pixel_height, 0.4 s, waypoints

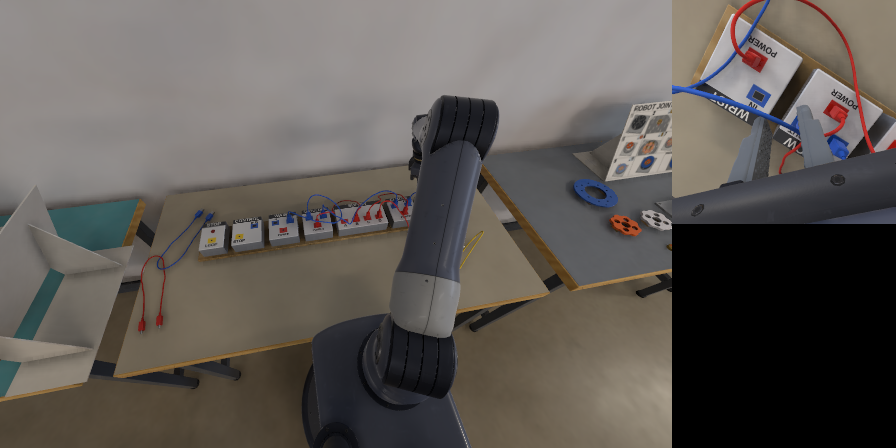R 299 626 605, 20 97 -13, -52 0 -85, 26. Base. Head -10 54. Camera 770, 0 81 59, 100 0 0

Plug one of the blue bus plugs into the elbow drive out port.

R429191145505449516500 B500500500 E501500
